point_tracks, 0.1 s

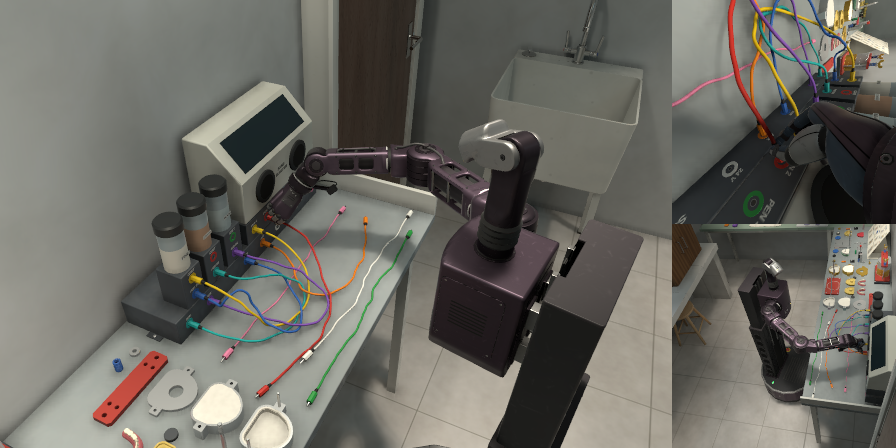R -156 -15 1475, -46 33 82, -41 74 -53, 0, tips 17 33 105, 16 47 106, 5 38 53, -8 34 48, -18 35 43. Base. Camera 1012, 0 -79 -62
0: (294.2, 200.6, 1.376)
1: (278.0, 214.5, 1.480)
2: (274.4, 220.1, 1.470)
3: (0.017, 0.033, 0.105)
4: (0.016, 0.047, 0.106)
5: (0.005, 0.038, 0.053)
6: (-0.008, 0.034, 0.048)
7: (-0.018, 0.035, 0.043)
base: (0.000, 0.000, 0.000)

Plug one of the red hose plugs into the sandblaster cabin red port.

0: (291.3, 199.4, 1.380)
1: (275.1, 213.0, 1.484)
2: (271.5, 218.6, 1.473)
3: (0.015, 0.050, 0.098)
4: (0.016, 0.030, 0.099)
